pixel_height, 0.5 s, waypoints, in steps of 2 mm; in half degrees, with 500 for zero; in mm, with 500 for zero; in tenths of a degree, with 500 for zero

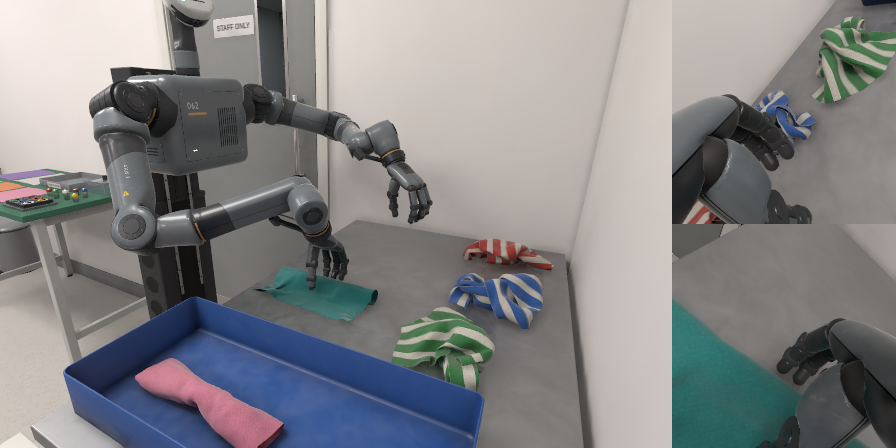R -36 423 820, -6 99 -12, 47 13 87, 70, tips 17 3 124, 27 89 125, 6 90 125, -16 90 121. L 179 291 923, 0 100 -1, -63 1 77, 44, tips 17 -16 124, 26 -77 124, 6 -77 125, -15 -77 121. Base. Camera 1260, 0 32 95, 100 0 0

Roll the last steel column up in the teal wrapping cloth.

R321281413501501499499t500500500i500500500m500500500r500500500 L403214485500502500499t500500500i500500500m500500500r500500500
